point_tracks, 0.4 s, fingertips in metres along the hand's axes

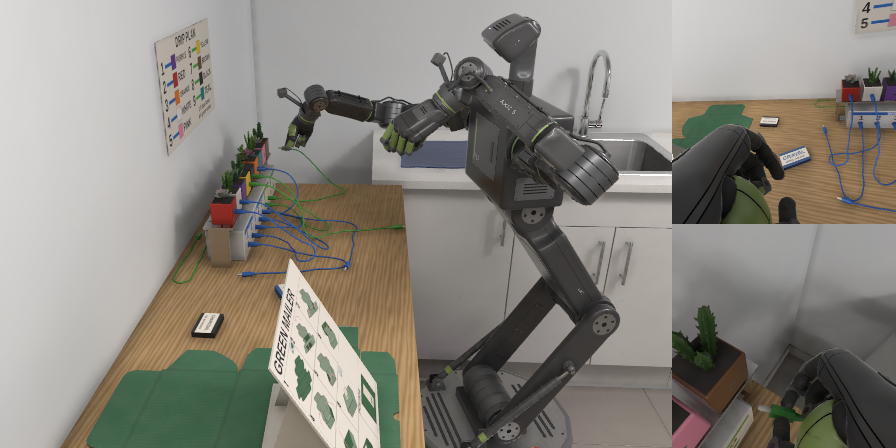R -163 -233 2059, -40 90 16, -11 -22 97, 2, tips 18 34 106, 18 57 108, 7 45 62, -10 43 56, -22 42 51. L 141 -157 1381, -17 67 73, 91 -17 37, 9, tips 17 -30 107, 18 -64 108, 6 -43 74, -10 -40 66, -21 -39 60. Base. Camera 764, -1 -91 -41
0: (299.2, 116.4, 2.041)
1: (284.8, 151.2, 2.049)
2: (284.6, 150.5, 2.070)
3 thumb: (0.018, 0.034, 0.106)
4 index: (0.018, 0.057, 0.108)
5 middle: (0.007, 0.045, 0.062)
6 ring: (-0.010, 0.043, 0.056)
7 little: (-0.022, 0.042, 0.051)
10: (414.1, 106.4, 1.294)
11: (405.6, 149.7, 1.387)
12: (393.9, 151.5, 1.376)
13 thumb: (0.017, -0.030, 0.107)
14 index: (0.018, -0.064, 0.108)
15 middle: (0.006, -0.043, 0.074)
16 ring: (-0.010, -0.040, 0.066)
17 little: (-0.021, -0.039, 0.060)
base: (0.000, 0.000, 0.000)

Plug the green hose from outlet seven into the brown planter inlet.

0: (293.5, 116.7, 2.029)
1: (279.2, 151.7, 2.049)
2: (280.3, 151.0, 2.068)
3 thumb: (0.018, 0.039, 0.104)
4 index: (0.019, 0.052, 0.105)
7 little: (-0.022, 0.042, 0.050)
10: (414.1, 106.5, 1.294)
11: (405.5, 149.8, 1.387)
12: (393.9, 151.5, 1.376)
base: (0.000, 0.000, 0.001)
